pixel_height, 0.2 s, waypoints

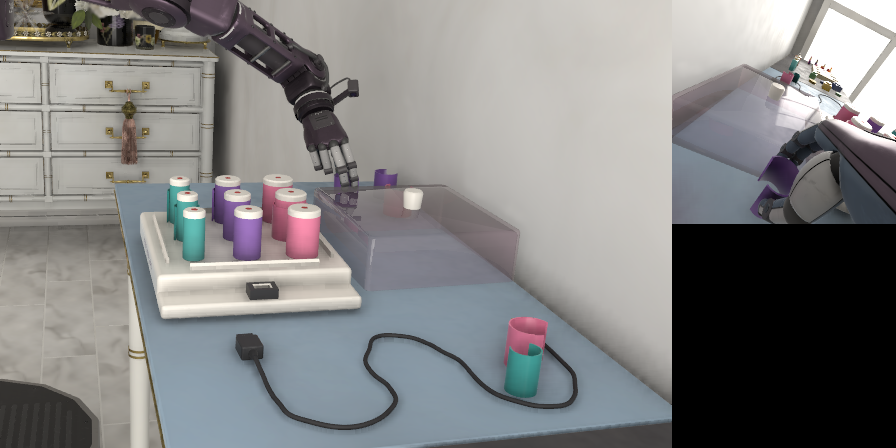R 40 348 1343, 32 95 -7, 16 -13 -98, 35, tips 13 15 104, 20 62 105, 5 62 105, -8 34 51, -18 33 46. Base. Camera 418, 2 30 95, 100 -7 0

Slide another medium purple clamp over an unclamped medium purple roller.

R343152119500493500485t501518496i499491498m500491498r499500499l500500498 B500500500
